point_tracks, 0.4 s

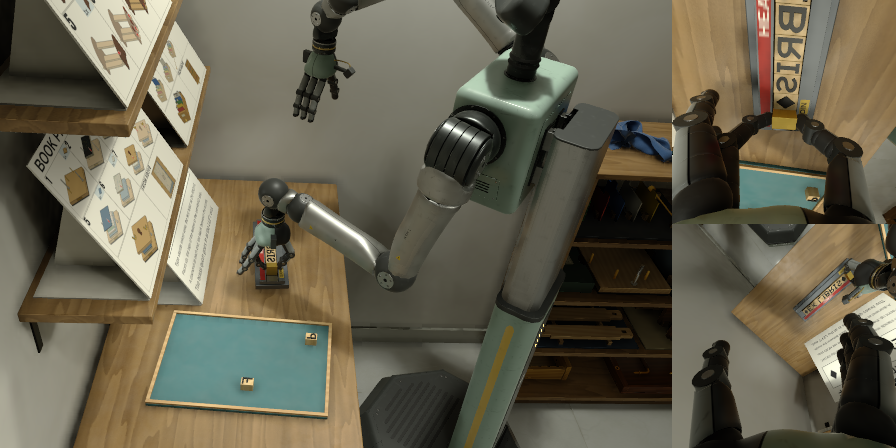R -43 -317 1692, -8 79 61, -54 48 -70, 126, tips 0 -75 145, 23 74 147, 0 74 147, -23 74 147. L -172 109 1725, -8 79 61, 99 -1 14, 22, tips 0 21 144, 23 -79 145, 0 -19 146, -23 -84 143. Base. Camera 1205, 9 -79 -61
0: (322.0, 59.4, 1.619)
1: (333.7, 93.2, 1.743)
2: (302.8, 112.5, 1.641)
3: (0.000, -0.075, 0.145)
4: (0.023, 0.074, 0.147)
5: (0.000, 0.074, 0.147)
6: (-0.023, 0.074, 0.147)
10: (271.9, 228.6, 1.652)
11: (278.7, 263.5, 1.728)
12: (263.0, 263.8, 1.722)
13: (0.000, 0.021, 0.144)
14: (0.023, -0.079, 0.145)
15: (0.000, -0.019, 0.146)
16: (-0.023, -0.084, 0.143)
base: (0.000, 0.000, 0.000)

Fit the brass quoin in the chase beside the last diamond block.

10: (271.8, 230.5, 1.656)
11: (278.8, 265.2, 1.732)
12: (262.6, 265.5, 1.726)
13: (0.000, 0.022, 0.144)
15: (0.000, -0.020, 0.146)
16: (-0.023, -0.085, 0.143)
